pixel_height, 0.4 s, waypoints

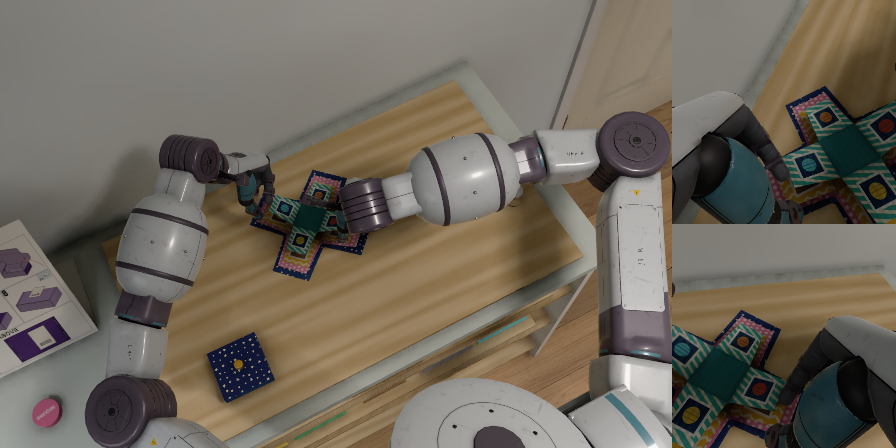R -89 1251 605, -27 95 -18, 25 25 94, 12, tips 22 36 154, 23 81 155, 9 54 93. L -265 1251 665, 11 94 -32, -36 -26 -89, 12, tips 22 -35 154, 23 -81 155, 9 -54 93. Base. Camera 1342, -8 90 44, 100 9 0

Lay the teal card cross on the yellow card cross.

R345227089500500500501t500501499i500499501m500500501 L261204089500500500499t499501499i499500500m500500500 B500500500
